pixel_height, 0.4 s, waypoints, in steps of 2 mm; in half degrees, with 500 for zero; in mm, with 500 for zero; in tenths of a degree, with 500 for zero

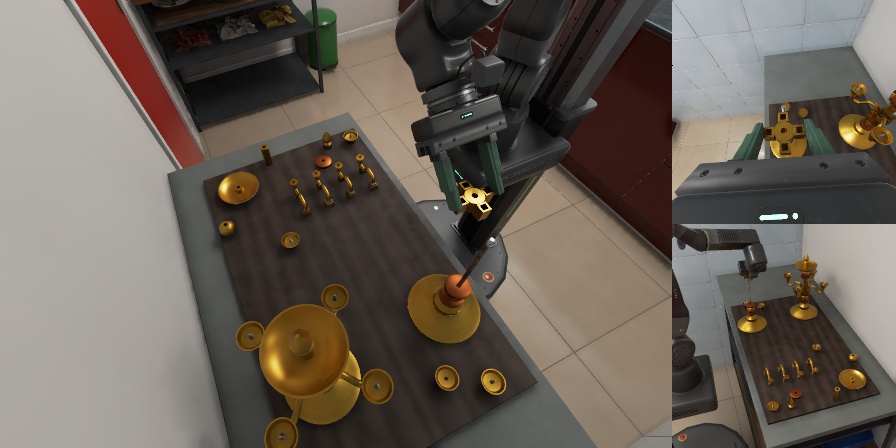R 180 374 283, 29 67 -68, -92 0 -39, 57. Base. Camera 1581, -4 84 54, 100 4 0

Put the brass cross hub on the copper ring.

R496222602500500500490 B500500500
